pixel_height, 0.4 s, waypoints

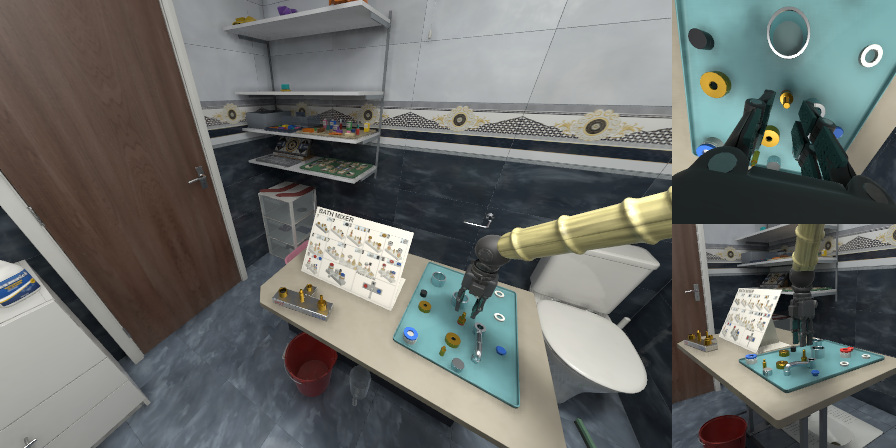R 431 609 496, -1 100 1, 81 1 -59, 34. Base. Camera 703, 0 51 86, 100 0 0

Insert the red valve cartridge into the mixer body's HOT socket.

R462316039500500499500 B500500500
